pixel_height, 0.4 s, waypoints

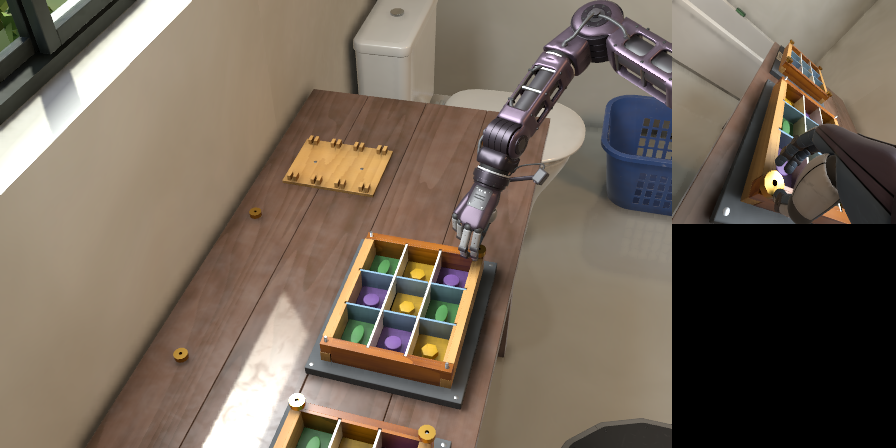R 190 993 1017, -1 100 0, -60 -1 -80, 23, tips 6 28 101, 20 63 106, 5 64 105, -8 33 55, -18 33 50. Base. Camera 1076, -5 67 74, 100 7 0

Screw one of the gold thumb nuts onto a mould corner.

R478248078500500499516t509485504i500500500m500500500r500500499l500500500
